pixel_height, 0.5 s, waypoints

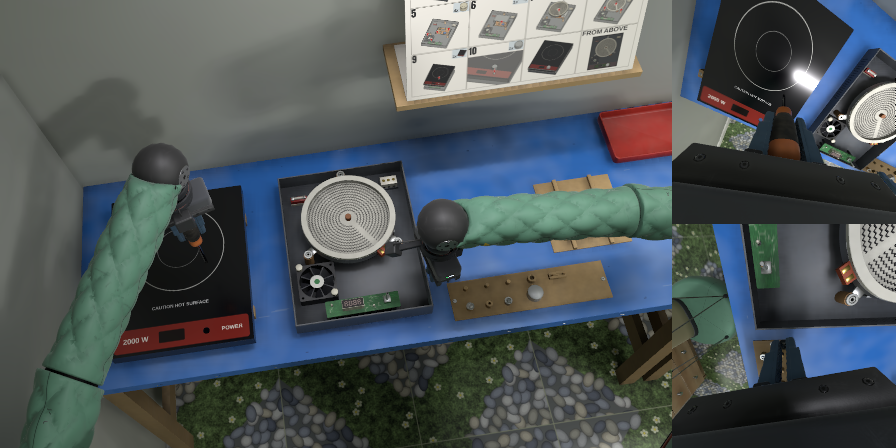R 131 1310 569, 0 100 1, -33 -1 94, 8. L -323 1169 601, 0 100 0, 92 0 40, 29. Base. Camera 1415, -4 89 46, 100 5 0

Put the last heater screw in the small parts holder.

R488287092500519500498 L189229247500500500471 B500500500
